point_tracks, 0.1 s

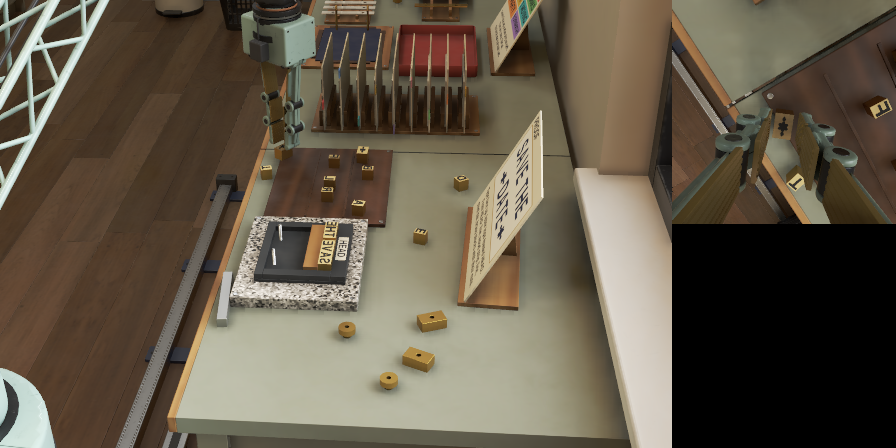R -101 -178 1999, 3 86 51, 73 34 -60, 29. Base. Camera 923, -2 -86 -51
0: (279.9, 75.1, 1.938)
1: (274.6, 128.7, 2.014)
2: (292.0, 135.8, 1.985)
base: (0.000, 0.000, 0.000)

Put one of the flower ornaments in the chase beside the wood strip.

0: (279.7, 79.5, 1.941)
1: (274.2, 132.9, 2.017)
2: (291.7, 140.0, 1.988)
